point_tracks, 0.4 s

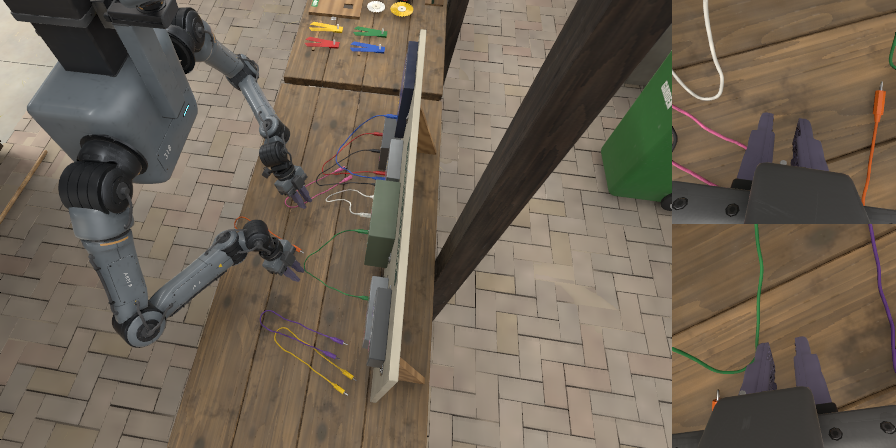R -121 153 1245, 46 58 67, -40 81 -43, 21. L -106 -75 1358, 41 67 62, -58 72 -39, 21. Base. Camera 1242, 0 -48 -88
0: (273.8, 251.8, 1.165)
1: (298.7, 266.9, 1.253)
2: (292.8, 278.4, 1.236)
10: (286.4, 174.4, 1.283)
11: (300.0, 205.0, 1.350)
12: (307.3, 196.6, 1.365)
base: (0.000, 0.000, 0.000)

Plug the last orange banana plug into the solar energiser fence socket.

0: (265.7, 231.6, 1.196)
1: (289.6, 250.5, 1.281)
2: (282.0, 260.7, 1.264)
10: (286.4, 174.4, 1.283)
11: (299.9, 205.0, 1.350)
12: (307.3, 196.6, 1.366)
